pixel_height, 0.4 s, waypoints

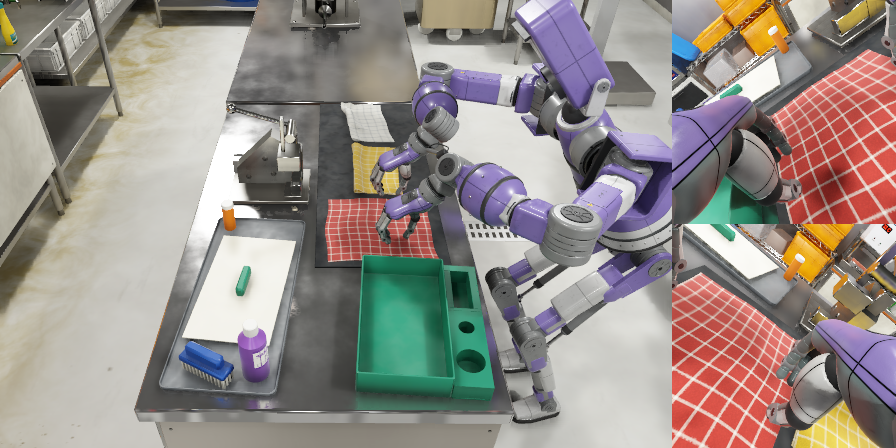R 148 896 1234, -5 100 0, -100 -5 -2, 30, tips 15 25 124, 21 69 125, 4 69 125, -13 70 122. L 151 895 1059, -5 100 0, 100 5 2, 30, tips 15 -24 124, 21 -69 125, 4 -69 125, -12 -70 122. Base. Camera 958, 0 63 77, 100 0 0

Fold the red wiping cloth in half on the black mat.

R382202020500500506501t500500500i500500500m500500500r500499500 L388246020500499506501t500500500i500500500m500500500r500500500 B500500500
